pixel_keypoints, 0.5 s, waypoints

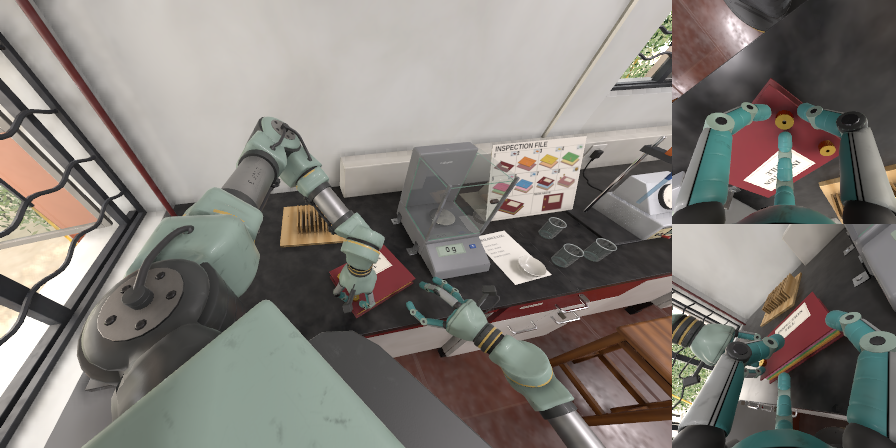R 237 172 600, -57 -46 68, 25 69 68, 69, tips 0 -8 147, 53 28 147, -51 30 147. L 57 209 645, 0 70 72, -98 13 -12, 36, tips 0 26 147, 21 -14 146, -24 -12 146. Base. Head 43 45. Camera 1527, 0 -70 -71

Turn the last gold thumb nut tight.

R630645500t500500500i500500500m500500500 L522568481508605483530600485t500501500i502500500m500499500 B500500500
